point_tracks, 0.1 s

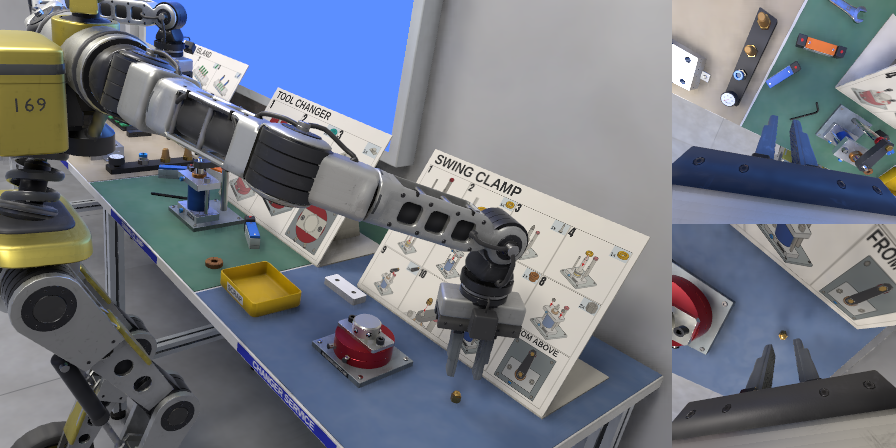R 184 205 867, -12 91 40, 99 13 0, 27. L -405 -284 1460, -13 91 40, 82 32 -47, 19. Base. Camera 567, 12 -91 -40
0: (481.7, 294.2, 0.819)
1: (447.2, 364.4, 0.867)
2: (479.8, 368.7, 0.867)
10: (168.2, 54.5, 1.412)
11: (172.7, 107.1, 1.451)
12: (161.7, 103.4, 1.469)
base: (0.000, 0.000, 0.000)

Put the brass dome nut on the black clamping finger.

0: (477.5, 307.6, 0.829)
1: (444.0, 377.4, 0.874)
2: (475.6, 379.5, 0.879)
10: (168.2, 54.4, 1.412)
11: (172.7, 107.0, 1.451)
12: (161.7, 103.3, 1.469)
